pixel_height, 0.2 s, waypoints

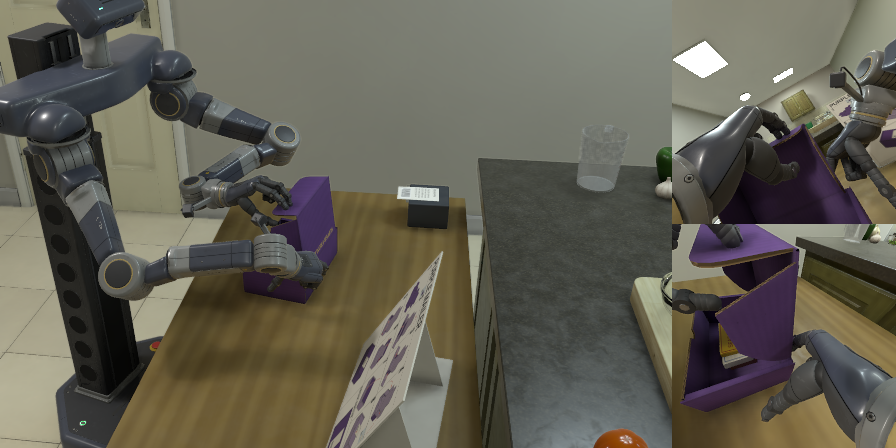R -94 941 1379, -26 87 43, 85 0 52, 96, tips 15 -12 123, 24 105 124, 6 106 126, -10 40 66, -21 39 60. L -128 805 1448, 80 46 -37, -45 88 14, 46, tips 15 -16 124, 24 -76 126, 6 -78 126, -10 -40 66, -21 -40 59. Base. Camera 1008, 0 50 87, 100 0 0

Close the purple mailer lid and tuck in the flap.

R294279066500500500500t500500501i500503498m500500500r500500500l500499499 L278214199500500500497t500500499i500502500m500505499r500500500l500500500 B500500500
